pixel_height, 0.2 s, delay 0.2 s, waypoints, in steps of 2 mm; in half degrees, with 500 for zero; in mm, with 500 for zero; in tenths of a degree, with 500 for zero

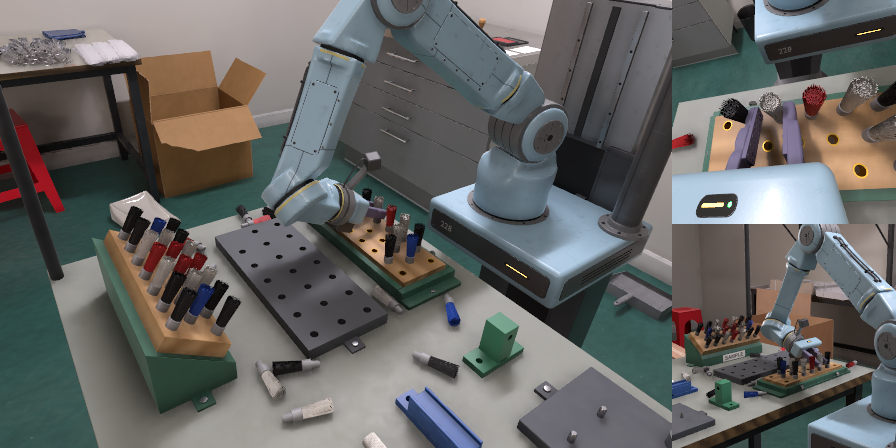R 91 450 760, 74 44 51, 57 -2 -82, 25. Base. Camera 1307, 2 53 85, 100 -3 0

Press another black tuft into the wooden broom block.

R379191449500500501500 B500500500
